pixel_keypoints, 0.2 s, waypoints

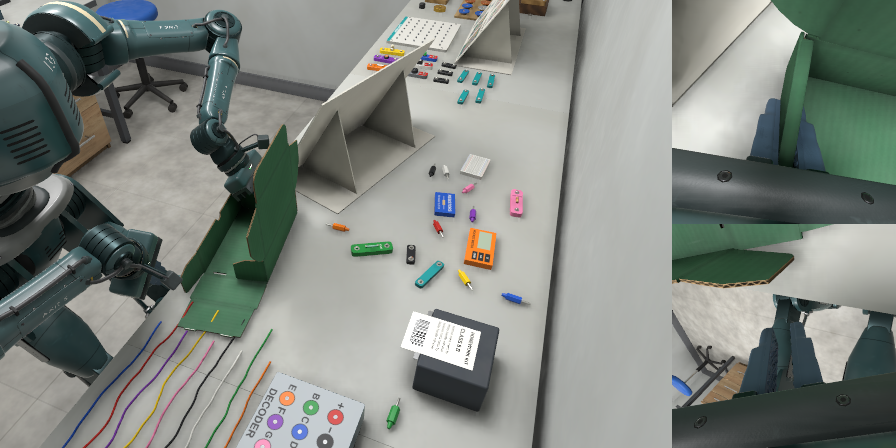R -343 97 953, 1 28 96, -19 94 -27, 13. L -136 -44 1130, 61 66 43, -22 67 -71, 9. Base. Camera 1558, 0 -73 -68

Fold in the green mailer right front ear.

R308540533337547529332572530 L403416504438477505441467501 B500500500
